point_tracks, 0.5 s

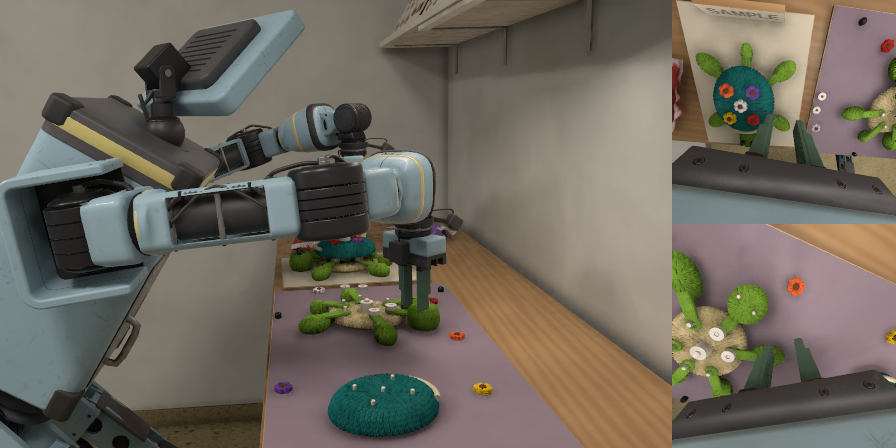R 140 136 1097, 4 98 19, 60 13 -79, 30. L 45 -46 1502, 3 98 18, -5 18 -98, 28. Base. Camera 440, -3 -98 -19
0: (412.4, 233.6, 1.074)
1: (404.1, 296.7, 1.116)
2: (423.8, 303.0, 1.077)
10: (352.5, 154.3, 1.480)
11: (353.5, 205.5, 1.479)
12: (353.9, 202.4, 1.526)
base: (0.000, 0.000, 0.000)

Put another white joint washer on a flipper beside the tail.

0: (457.0, 252.3, 0.943)
1: (444.7, 323.0, 0.986)
2: (470.3, 331.7, 0.944)
10: (352.5, 154.7, 1.481)
11: (353.4, 205.9, 1.479)
12: (353.7, 202.8, 1.526)
